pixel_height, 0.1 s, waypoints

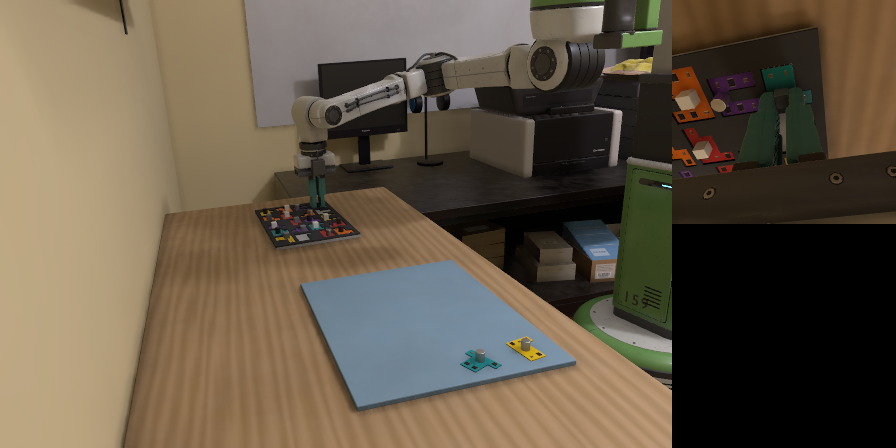R -71 377 1325, 0 100 0, 96 0 29, 11. Base. Camera 404, -2 32 95, 100 6 0

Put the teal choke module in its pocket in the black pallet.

R316200027500501500508 B500500500
